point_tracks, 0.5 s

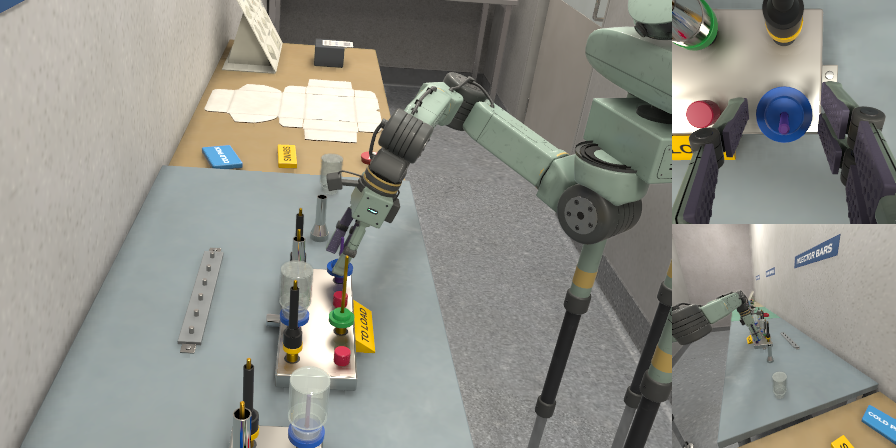R 9 56 1247, -42 80 43, 0 -47 88, 55. Base. Camera 715, 7 -88 -47
0: (370.3, 198.9, 1.195)
1: (340.3, 266.0, 1.213)
2: (339.9, 244.0, 1.280)
base: (0.000, 0.000, 0.000)

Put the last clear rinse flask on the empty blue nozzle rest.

0: (373.5, 142.1, 1.196)
1: (340.4, 208.1, 1.220)
2: (346.0, 189.7, 1.286)
